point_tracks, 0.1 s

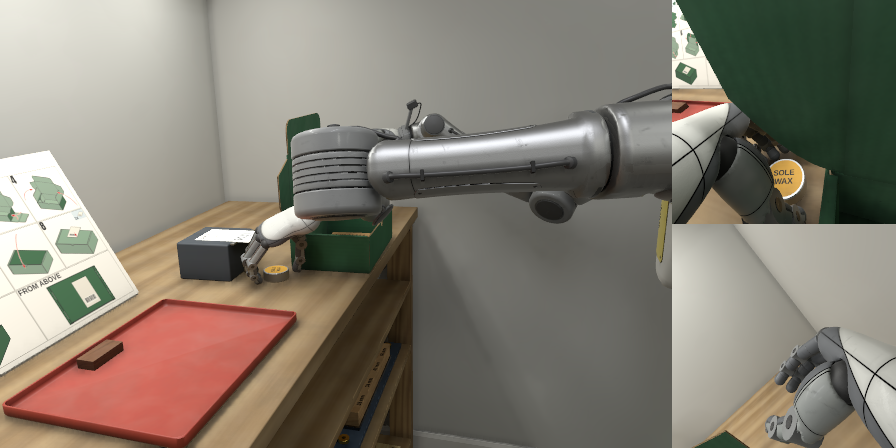R 23 -188 1412, -79 42 -44, -55 -20 81, 37, tips 14 25 134, 25 77 135, 6 78 135, -11 78 131. L -116 84 1068, -10 82 56, 94 -11 32, 63, tips 12 -11 134, 25 -90 135, 7 -91 136, -11 -91 131. Base. Camera 1226, -4 -96 -26
0: (379.7, 132.9, 1.464)
1: (350.5, 150.5, 1.389)
2: (338.0, 148.5, 1.435)
3: (0.014, 0.025, 0.134)
4: (0.025, 0.077, 0.135)
5: (0.006, 0.078, 0.135)
6: (-0.011, 0.078, 0.131)
10: (277.6, 214.9, 1.001)
11: (295.8, 263.4, 1.082)
12: (253.8, 269.1, 1.055)
13: (0.012, -0.011, 0.134)
14: (0.025, -0.090, 0.135)
15: (0.007, -0.091, 0.136)
16: (-0.011, -0.091, 0.131)
base: (0.000, 0.000, 0.000)

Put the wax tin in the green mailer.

0: (379.7, 133.0, 1.464)
1: (350.4, 150.5, 1.389)
2: (338.0, 148.6, 1.435)
5: (0.006, 0.077, 0.135)
6: (-0.011, 0.077, 0.131)
10: (277.8, 215.6, 1.003)
11: (296.0, 263.8, 1.085)
12: (253.9, 269.5, 1.058)
13: (0.012, -0.012, 0.134)
15: (0.007, -0.090, 0.136)
